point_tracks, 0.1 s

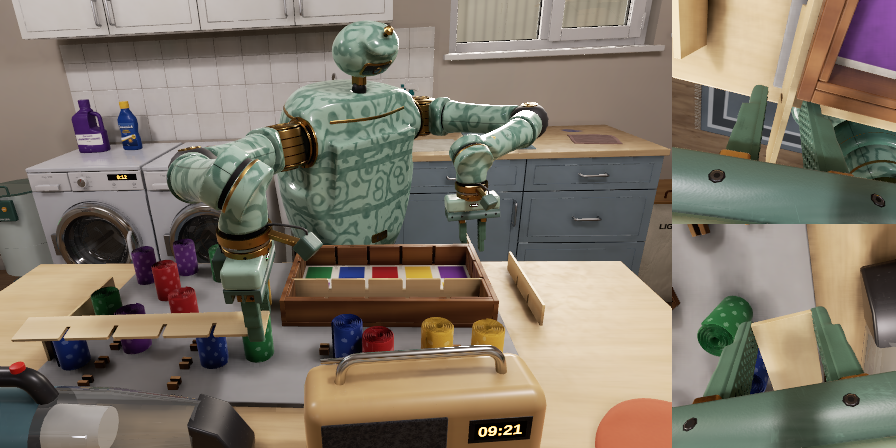R -108 135 654, 5 87 49, -3 49 -87, 43. L 311 50 1057, 12 93 36, -99 9 11, 26. Base. Camera 504, -4 -93 -37
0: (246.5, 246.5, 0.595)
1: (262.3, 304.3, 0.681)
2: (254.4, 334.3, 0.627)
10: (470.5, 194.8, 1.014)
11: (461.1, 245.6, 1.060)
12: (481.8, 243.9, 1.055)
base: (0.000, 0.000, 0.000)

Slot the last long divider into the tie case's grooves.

0: (271.5, 219.1, 0.621)
1: (279.8, 284.5, 0.696)
2: (278.6, 305.2, 0.648)
10: (473.3, 177.7, 0.998)
11: (462.7, 230.0, 1.043)
12: (483.8, 228.6, 1.039)
